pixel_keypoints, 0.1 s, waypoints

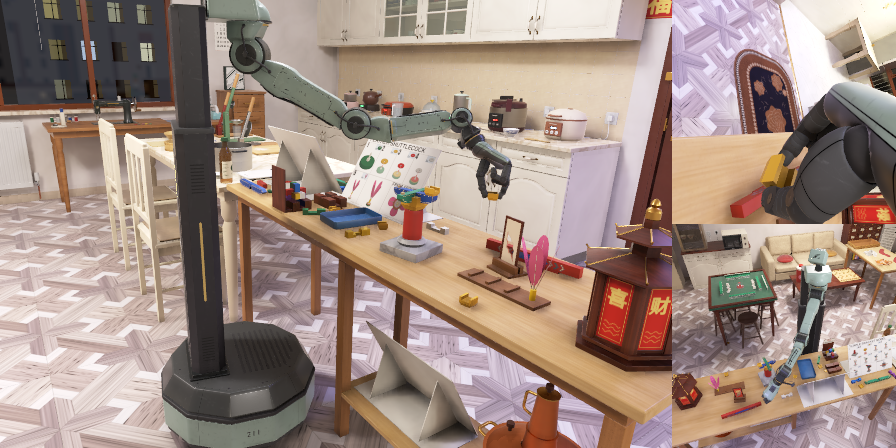R 509 -99 1618, -10 99 -6, 98 9 -20, 14, tips 19 31 148, 21 77 150, 8 53 80, -13 49 71. Base. Camera 556, 2 -95 -31

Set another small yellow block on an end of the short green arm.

R658394498653448497659449499t501515496i502486496m500500501r500500500 B501500500
